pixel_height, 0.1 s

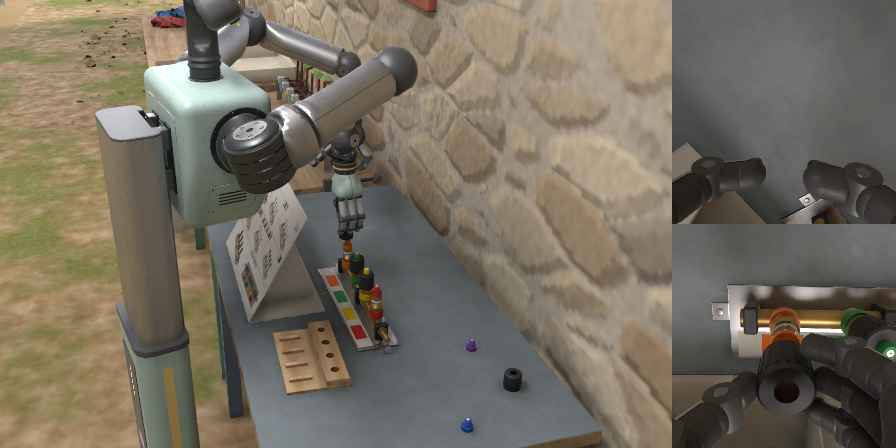R 23 839 1655, 2 100 -2, 36 -3 -93, 31, tips 0 -24 145, 23 19 146, 0 25 147, -23 20 146. L 37 808 1943, 1 100 0, 91 -1 -41, 20, tips 0 20 129, 23 -102 129, 0 -18 130, -23 -102 129. Base. Camera 1006, 0 45 89, 100 0 0

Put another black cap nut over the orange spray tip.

R346230147499500499485t500505499i500499500m500492498r500500500 L349169198500500500501t500500500i500500500m500500500r500500500 B500500500
